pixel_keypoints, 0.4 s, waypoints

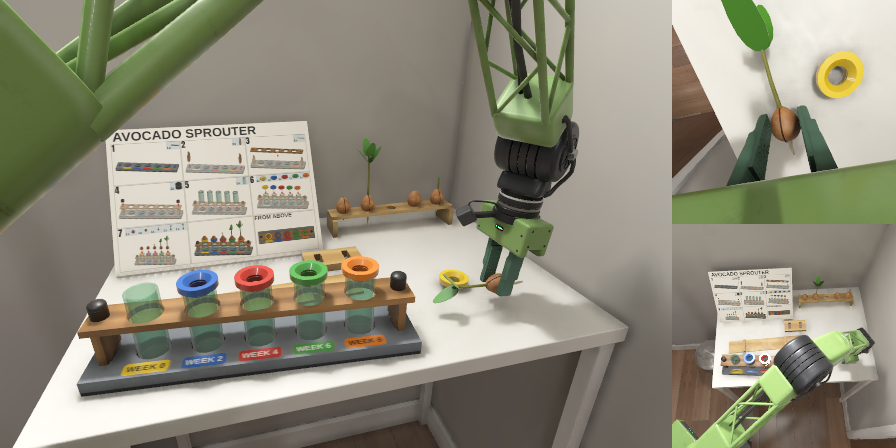R 270 109 661, -9 92 38, -28 -39 88, 34. Base. Camera 402, -1 -92 -40

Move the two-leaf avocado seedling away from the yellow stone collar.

R676516508665620515649600500
